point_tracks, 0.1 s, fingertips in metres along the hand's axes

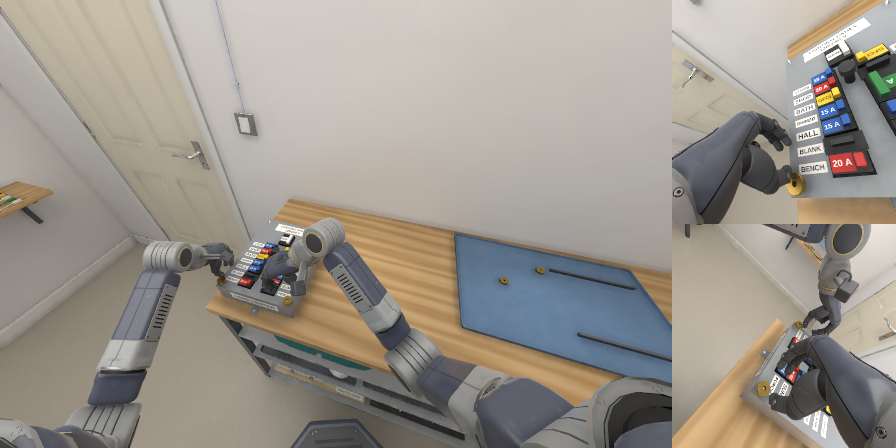R -139 173 596, -1 73 68, -98 -13 13, 35, tips 15 22 124, 24 72 125, 6 72 125, -10 40 66, -22 39 60. L -348 142 704, -1 73 69, 4 69 -73, 26, tips 8 -31 122, 24 -71 125, 6 -72 125, -10 -40 66, -21 -39 59. Base. Head -3 43. Camera 672, 0 -73 -68
0: (274.6, 260.1, 0.514)
1: (292.6, 289.6, 0.593)
2: (272.9, 286.3, 0.600)
3 thumb: (0.015, 0.022, 0.124)
4 index: (0.024, 0.072, 0.125)
5 middle: (0.006, 0.072, 0.125)
6 ring: (-0.010, 0.040, 0.066)
7 little: (-0.022, 0.039, 0.060)
10: (210.2, 242.7, 0.622)
11: (222.1, 274.3, 0.688)
12: (226.7, 262.3, 0.721)
13 thumb: (0.008, -0.031, 0.122)
14 index: (0.024, -0.071, 0.125)
15 middle: (0.006, -0.072, 0.125)
16 ring: (-0.010, -0.040, 0.066)
17 little: (-0.021, -0.039, 0.059)
base: (0.000, 0.000, 0.000)
head: (-0.051, 0.749)

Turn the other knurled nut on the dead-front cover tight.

0: (275.2, 260.2, 0.513)
1: (293.0, 289.7, 0.592)
2: (273.4, 286.4, 0.599)
3 thumb: (0.015, 0.021, 0.125)
4 index: (0.024, 0.072, 0.126)
7 little: (-0.021, 0.039, 0.060)
10: (211.7, 246.3, 0.614)
11: (223.3, 279.1, 0.677)
12: (228.5, 264.8, 0.715)
13 thumb: (0.021, -0.023, 0.124)
17 little: (-0.021, -0.040, 0.059)
base: (0.000, 0.000, -0.001)
